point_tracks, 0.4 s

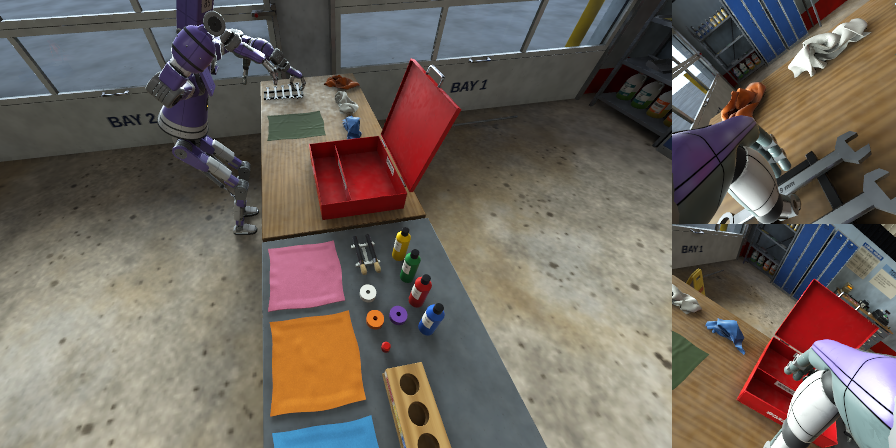R -296 -558 1089, 2 64 76, 99 -10 6, 96, tips 15 -12 123, 21 106 124, 4 106 125, -13 107 122. L -252 -898 1862, 2 64 77, -98 15 -10, 30, tips 15 -24 124, 21 -70 125, 4 -69 125, -12 -70 121. Base. Camera 1734, -2 -64 -76
0: (251.4, 44.7, 0.997)
1: (243.8, 80.6, 1.085)
2: (273.9, 78.6, 1.093)
3: (0.015, -0.012, 0.123)
4: (0.021, 0.106, 0.124)
5: (0.004, 0.106, 0.125)
6: (-0.013, 0.107, 0.122)
10: (294.8, 68.8, 1.770)
11: (293.3, 88.3, 1.860)
12: (300.9, 87.6, 1.865)
13: (0.015, -0.024, 0.124)
14: (0.021, -0.070, 0.125)
15: (0.004, -0.069, 0.125)
16: (-0.012, -0.070, 0.121)
base: (0.000, 0.000, 0.000)

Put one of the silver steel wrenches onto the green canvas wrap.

10: (295.1, 70.3, 1.778)
11: (293.5, 89.8, 1.867)
12: (301.0, 89.1, 1.872)
14: (0.021, -0.069, 0.125)
16: (-0.012, -0.070, 0.122)
